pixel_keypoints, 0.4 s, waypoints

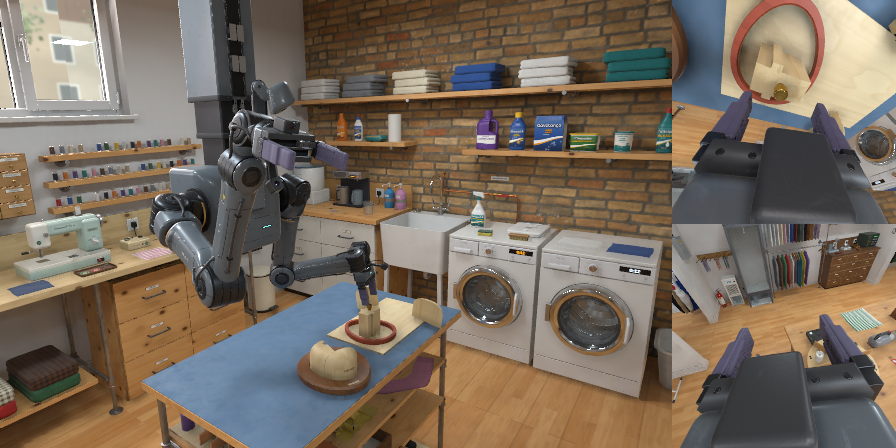R -32 -102 720, 61 36 -70, -77 7 -63, 94. L 138 303 1878, 20 95 26, 41 -32 85, 85. Base. Camera 903, -3 -97 -23

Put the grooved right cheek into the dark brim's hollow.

R440377500 L526555561531584563533599560 B500500500
